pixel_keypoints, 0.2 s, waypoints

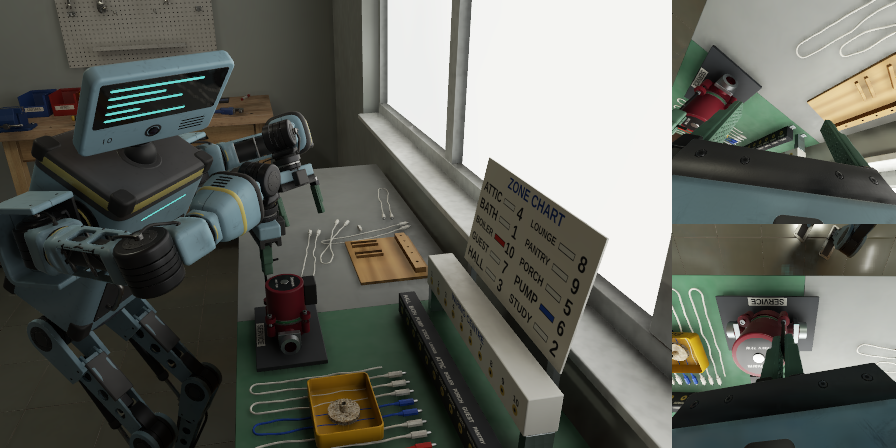R -154 98 1229, 3 92 39, -38 -35 86, 4. L -84 -23 1404, 28 95 14, 71 -30 63, 110. Base. Camera 737, -4 -92 -40

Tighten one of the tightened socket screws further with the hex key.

R426491499431567501431562498 L453418500485475500447497499 B500501500
